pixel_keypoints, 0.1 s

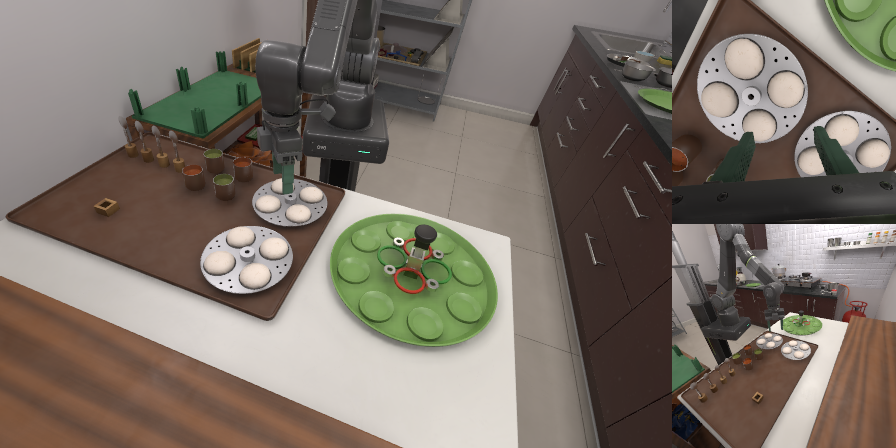R -112 -97 729, -9 73 67, 36 66 -66, 64. Base. Camera 552, 10 -73 -67

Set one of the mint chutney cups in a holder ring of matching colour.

R424348534424409531428441529 B500500500
